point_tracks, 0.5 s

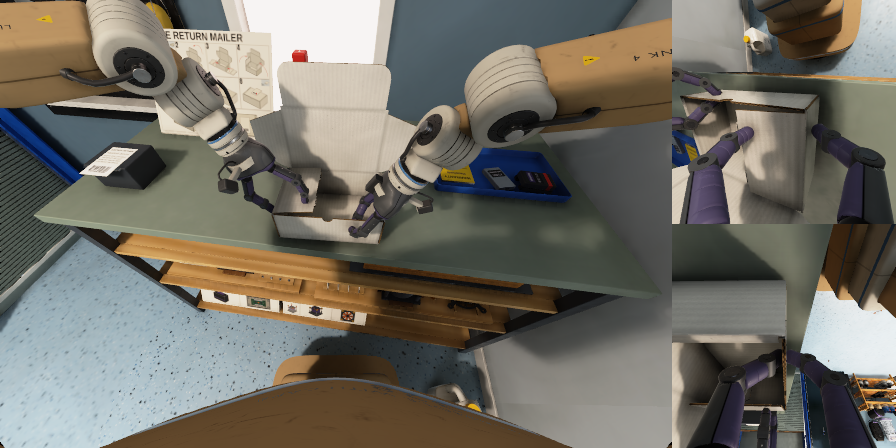R 38 3 472, -47 49 73, -14 78 -61, 0, tips 0 -5 145, 0 7 146. L -107 -44 478, 42 59 69, -90 21 37, 67, tips 0 40 146, 0 -43 147. Base. Head 0 52. Camera 436, 0 -62 -79
0: (389.8, 190.5, 0.383)
1: (353.4, 220.9, 0.478)
2: (352.5, 228.4, 0.466)
3: (0.000, -0.005, 0.145)
4: (0.000, 0.007, 0.146)
10: (245.6, 157.9, 0.395)
11: (268.6, 207.0, 0.494)
12: (302.2, 197.0, 0.462)
13: (0.000, 0.040, 0.146)
14: (0.000, -0.043, 0.147)
base: (0.000, 0.000, 0.000)
head: (0.000, 0.901)

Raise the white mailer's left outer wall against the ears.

0: (389.5, 191.1, 0.384)
1: (353.2, 221.4, 0.479)
2: (352.4, 228.9, 0.466)
3: (0.000, 0.018, 0.131)
4: (0.000, -0.029, 0.121)
10: (262.5, 155.4, 0.392)
11: (270.5, 203.9, 0.491)
12: (304.5, 201.0, 0.475)
13: (0.000, 0.038, 0.146)
14: (0.000, -0.036, 0.147)
